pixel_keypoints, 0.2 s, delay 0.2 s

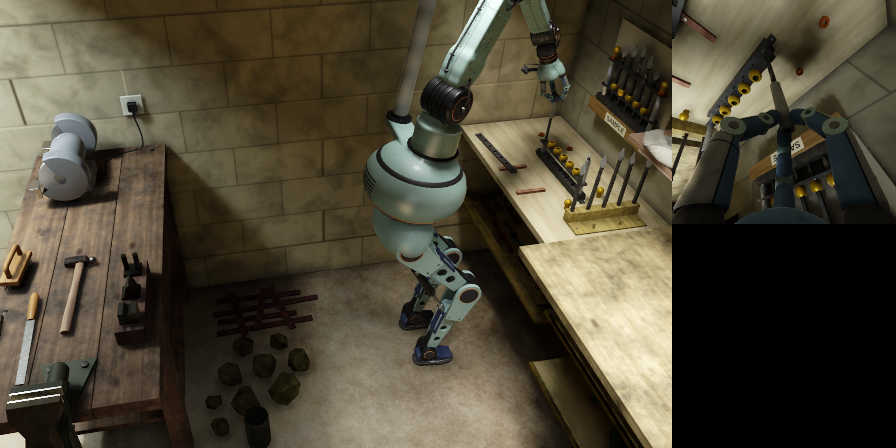R 775 -448 2212, 37 72 59, 83 -54 14, 12, tips 0 -13 147, 13 8 147, -12 8 146. Base. Camera 1963, 0 -79 -62

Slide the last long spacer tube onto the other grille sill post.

R710268501715314502719309501t500511494i485492492m513493493
